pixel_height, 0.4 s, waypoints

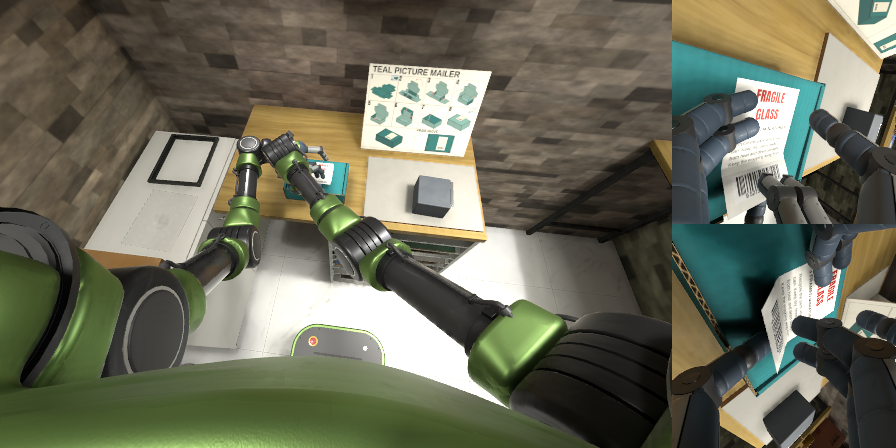R -58 722 539, 41 73 54, 10 -63 77, 14, tips 0 -17 146, 12 14 147, -12 14 146. L -59 715 615, 68 70 22, 71 -70 4, 39, tips 0 29 145, 12 -28 146, -12 -27 146. Base. Camera 815, 0 89 46, 100 0 0

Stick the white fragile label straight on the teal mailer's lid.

R318179094500500500498t500502499i500499500m500499500 L318161100501499499511t500500500i500500500m500480503 B500500499
